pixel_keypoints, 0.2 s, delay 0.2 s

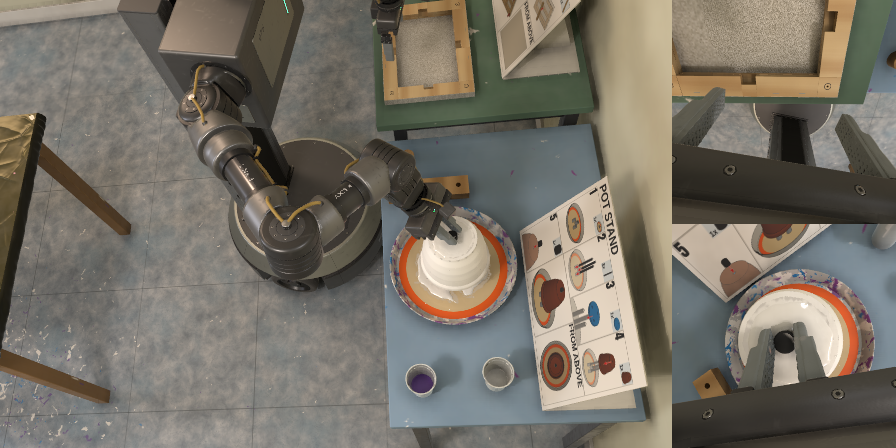R 248 22 1436, 62 50 60, -39 87 -32, 20. L 143 -459 1657, 16 40 90, -21 91 -36, 110. Camera 1549, -16 -40 -90

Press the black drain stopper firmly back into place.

R561463517605500495602512499 L553169500
